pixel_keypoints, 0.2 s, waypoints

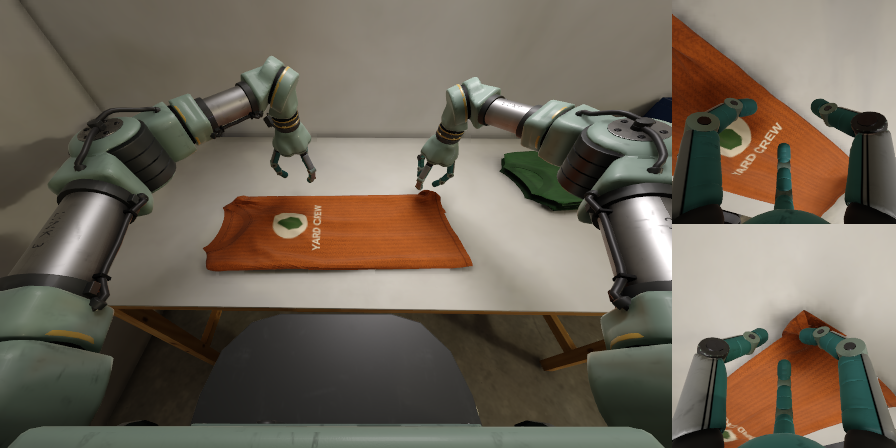R 272 -131 694, -4 57 82, 29 80 -53, 42, tips 0 -29 147, 25 14 147, -25 15 147. L -103 -154 652, 5 49 87, 27 -85 46, 70, tips 0 43 147, 37 -21 147, -37 -21 147. Base. Head 0 48. Camera 1299, 0 -67 -75

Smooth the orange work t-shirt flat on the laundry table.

R602390514582427516592451510t500500500i500500500m500500500 L468369505477399509471439506t500500500i500500500m500500500 B500500500 E500500
